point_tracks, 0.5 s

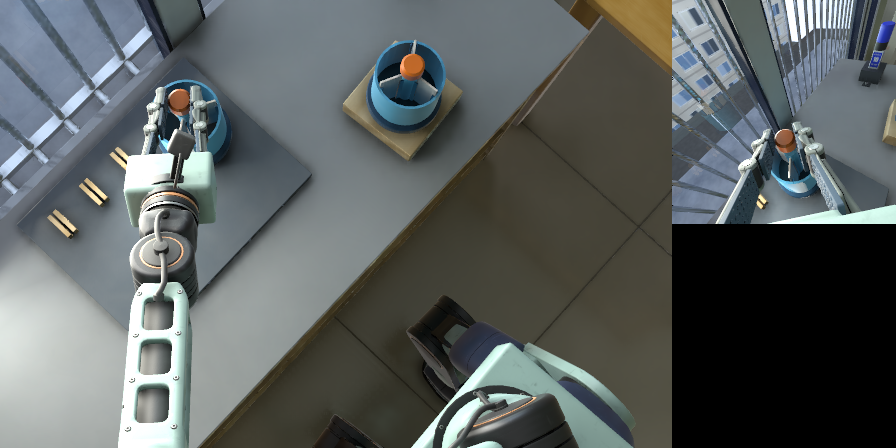R -194 -147 1223, -6 -71 70, 100 -5 3, 29. Base. Camera 2144, 2 -16 -99
0: (172.5, 169.4, 1.139)
1: (157.9, 104.8, 1.222)
2: (197.6, 102.8, 1.224)
base: (0.000, 0.000, 0.000)

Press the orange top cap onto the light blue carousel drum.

0: (175.0, 173.3, 1.154)
1: (172.0, 108.6, 1.238)
2: (188.1, 107.8, 1.238)
